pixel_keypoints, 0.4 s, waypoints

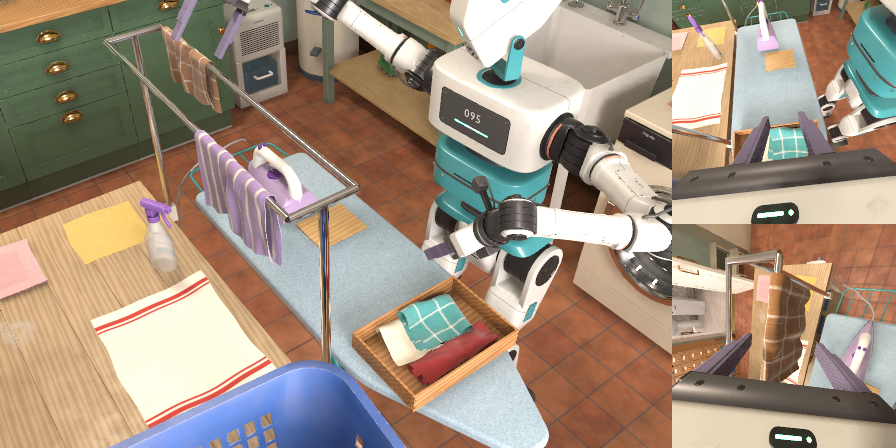R -329 -430 1664, -47 84 27, 66 14 74, 118. L 221 49 1441, -36 22 91, 82 -39 42, 53. Base. Camera 2102, -1 -76 -66

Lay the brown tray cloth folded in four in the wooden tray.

R373177497329238503380258503 L642519495619502495588525490 B500500500
